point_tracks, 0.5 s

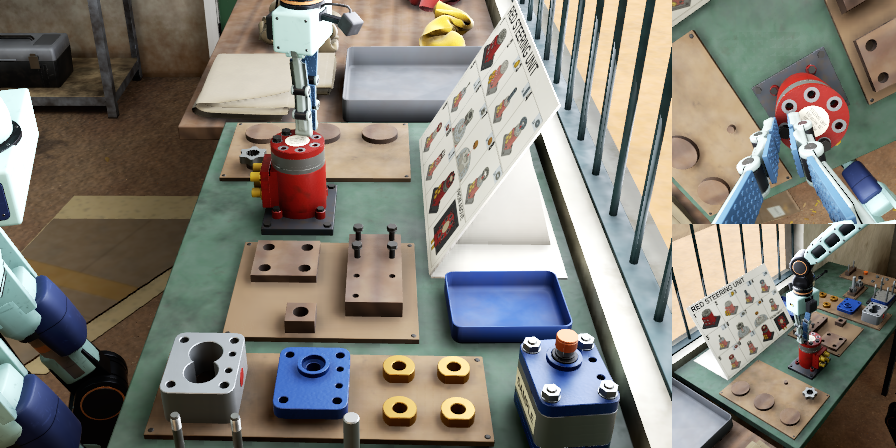R -45 -159 1301, 1 84 54, -29 52 -80, 12. Base. Camera 1527, -2 -85 -53
0: (302.8, 43.8, 1.236)
1: (308.7, 114.6, 1.314)
2: (301.9, 123.4, 1.288)
base: (0.000, 0.000, 0.000)

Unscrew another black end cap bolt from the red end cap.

0: (302.1, 41.5, 1.241)
1: (298.4, 114.2, 1.313)
2: (311.9, 118.8, 1.298)
